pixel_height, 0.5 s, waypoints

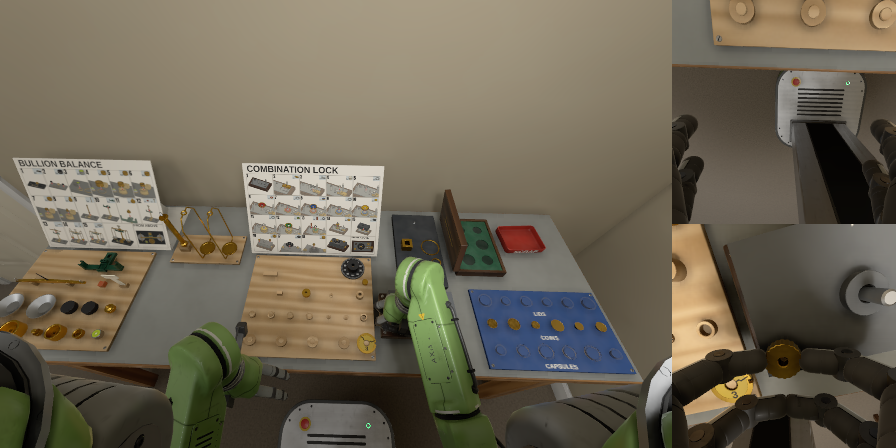R 156 723 230, 0 100 0, 97 0 -24, 20, tips 19 -18 130, 18 18 130, -18 7 130, -18 -5 130. L -183 673 88, 0 100 0, 100 0 -2, 126, tips 18 74 147, 18 -74 147, -18 -74 147, -18 74 147. Base. Camera 794, 0 79 61, 100 0 0

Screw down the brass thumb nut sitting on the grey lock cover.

R390318071500636500485t500508496i500488494m500489493r500512492 L249384121500500500500 B500500500
